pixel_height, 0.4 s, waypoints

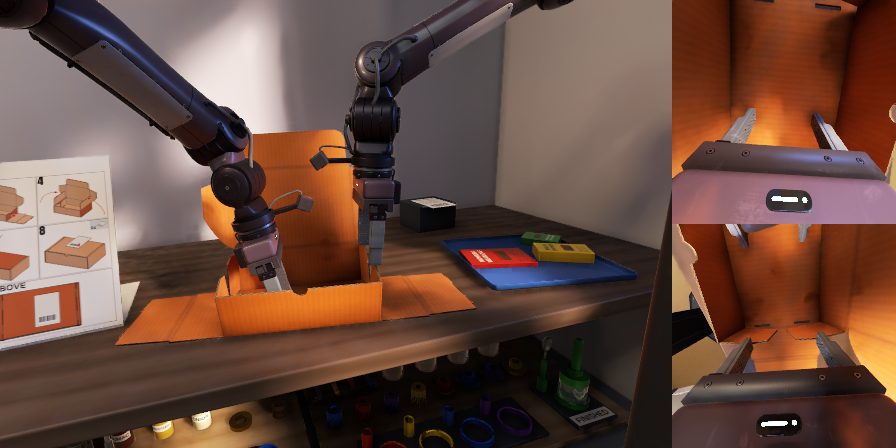R 46 200 590, -7 100 -1, -10 0 99, 93. L -104 276 569, 24 97 3, 11 0 -99, 80. Base. Camera 293, -1 26 97, 100 5 0

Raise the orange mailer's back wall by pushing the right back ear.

R369252083498500500475 L283303005501500501500 B500500500
